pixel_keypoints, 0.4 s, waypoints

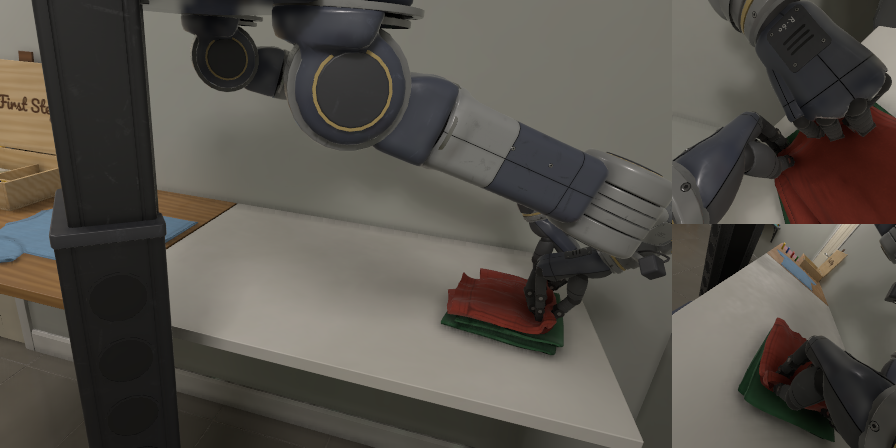R 356 154 781, -19 89 41, -89 -33 31, 2, tips 14 33 124, 21 49 125, 8 51 127, -13 45 121, -28 49 109. L 403 119 877, -19 89 42, -89 -34 31, 1, tips 15 -37 125, 21 -54 126, 4 -53 127, -13 -47 122, -28 -49 109. Base. Camera 462, 7 -93 -37

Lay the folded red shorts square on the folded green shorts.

R735542496724641490689621504t502485501i500526500m497525500r500528501l500527500 L733508496692580504724598491t500521499i500479499m500477498r499475500l500476502 B499500500
